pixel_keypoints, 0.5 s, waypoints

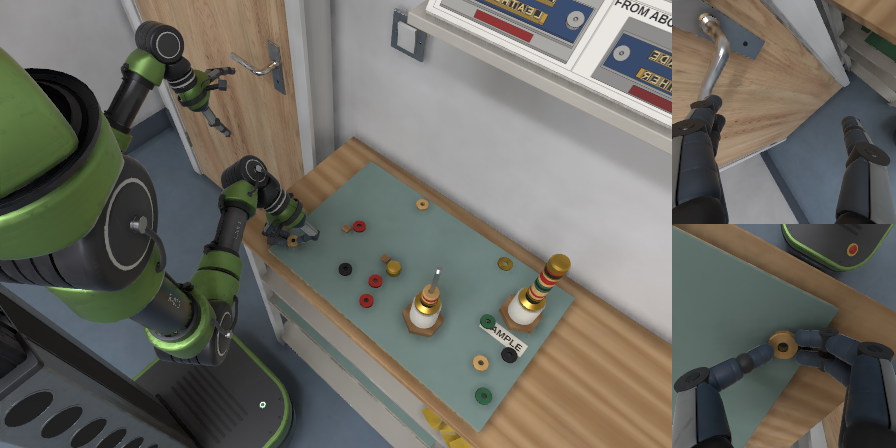R -104 42 1128, 7 56 82, -97 -16 19, 20, tips 0 -18 128, 12 18 131, -12 19 130. L -269 -300 1142, 38 -3 92, -2 100 4, 126, tips 0 75 145, 12 -74 147, -12 -74 147. Base. Camera 1775, -2 -56 -83

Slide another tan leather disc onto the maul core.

R448475488461521491451518488t500506498i500493498m500495498 L358299500 B501501499
